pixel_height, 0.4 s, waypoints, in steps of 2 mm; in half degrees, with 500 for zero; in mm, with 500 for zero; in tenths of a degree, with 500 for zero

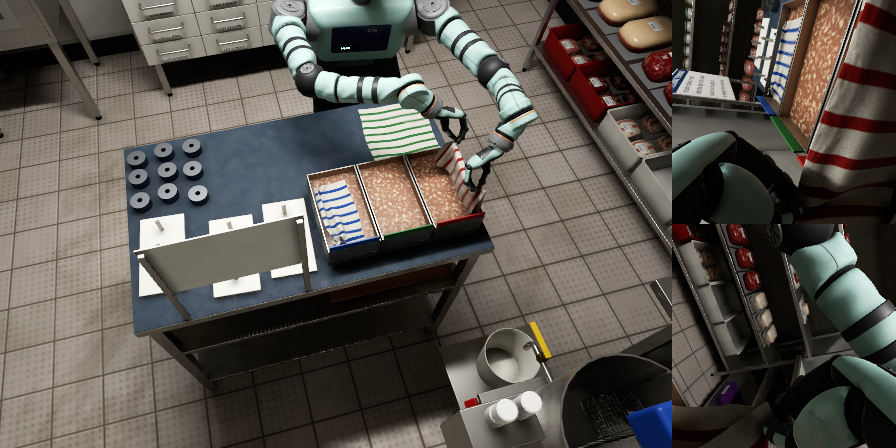R 337 1052 880, 29 86 -42, 95 -20 24, 0, tips 16 37 102, 17 49 104, 6 41 105. L 371 1052 719, 13 86 -50, 97 0 25, 0, tips 12 -36 102, 16 -47 105, 4 -48 103. Base. Camera 2075, 0 87 50, 100 0 0

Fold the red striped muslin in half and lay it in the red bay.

R460138509501500497500t499511495i500493497m499493496 L481186509t502489496i500512495m500500500 B500500500
